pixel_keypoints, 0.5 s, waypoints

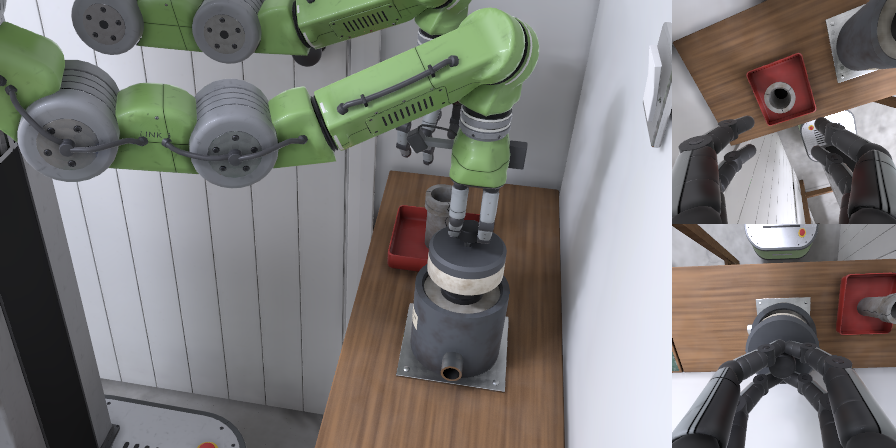R 174 6 1067, -1 80 60, 20 -59 78, 0, tips 20 -4 146, 18 7 146, -18 5 146, -18 -8 145. L 144 -129 1262, -1 79 61, -53 51 -68, 66, tips 19 41 147, 18 -41 147, -18 -41 147, -18 41 147. Base. Camera 867, 1 -79 -61

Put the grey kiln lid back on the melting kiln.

R642397505631520505633506504t498515491i500477487m500478488r500521489 L598267499578393498604354501t500500500i500500500m500500500r500500500 B500500500
